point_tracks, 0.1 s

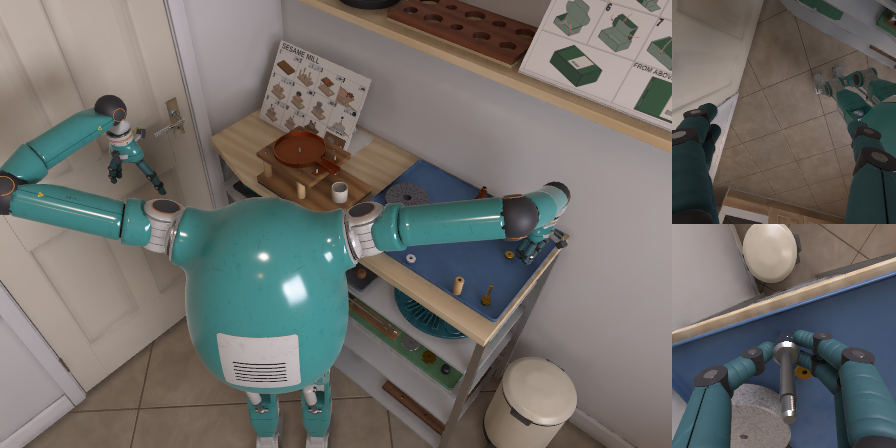R 556 89 1502, 0 69 73, -84 40 -38, 17, tips 0 -17 145, 12 17 146, -12 16 146. L -538 -111 1426, 1 69 73, 93 27 -26, 126, tips 0 75 145, 12 -74 147, -12 -74 147. Base. Camera 1198, 0 -69 -73
0: (541.0, 225.5, 1.415)
1: (533.5, 251.5, 1.508)
2: (524.7, 256.9, 1.495)
3: (0.000, -0.017, 0.145)
4: (0.012, 0.017, 0.146)
5: (-0.012, 0.016, 0.146)
10: (124.0, 147.0, 1.339)
11: (159.8, 188.7, 1.407)
12: (115.2, 175.5, 1.445)
13: (0.000, 0.075, 0.145)
14: (0.012, -0.074, 0.147)
15: (-0.012, -0.074, 0.147)
base: (0.000, 0.000, 0.000)

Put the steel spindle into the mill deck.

0: (527.7, 213.7, 1.411)
1: (518.5, 241.1, 1.504)
2: (514.7, 245.2, 1.493)
3: (0.000, -0.004, 0.140)
4: (0.012, 0.007, 0.143)
5: (-0.012, 0.006, 0.143)
10: (123.8, 147.1, 1.339)
11: (159.7, 188.7, 1.407)
12: (115.0, 175.6, 1.445)
